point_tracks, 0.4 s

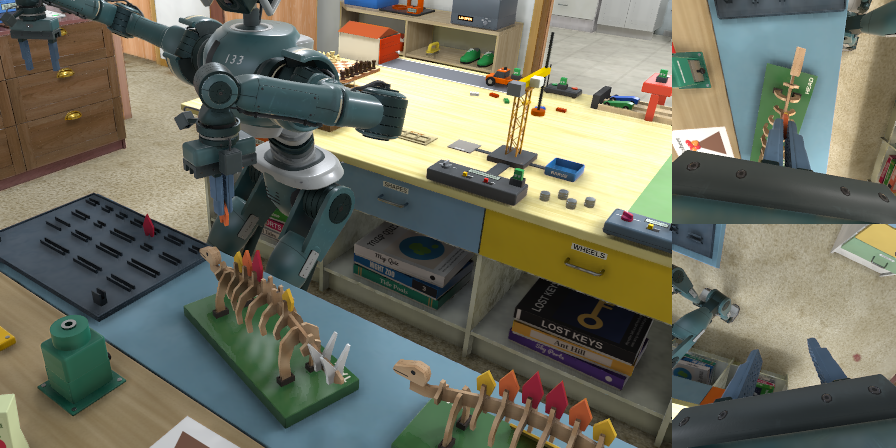R -774 -418 1669, -2 88 48, -100 -4 4, 61. L -192 -31 1076, -4 87 49, 79 -28 55, 5. Base. Camera 745, 3 -87 -49
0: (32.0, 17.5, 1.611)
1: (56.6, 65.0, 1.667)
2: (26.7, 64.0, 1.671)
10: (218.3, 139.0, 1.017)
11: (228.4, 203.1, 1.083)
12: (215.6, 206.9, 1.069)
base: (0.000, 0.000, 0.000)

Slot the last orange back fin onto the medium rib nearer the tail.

0: (32.0, 17.6, 1.611)
1: (56.6, 65.1, 1.667)
2: (26.6, 64.1, 1.670)
10: (252.8, 149.1, 0.944)
11: (260.9, 218.0, 1.008)
12: (249.8, 221.4, 0.997)
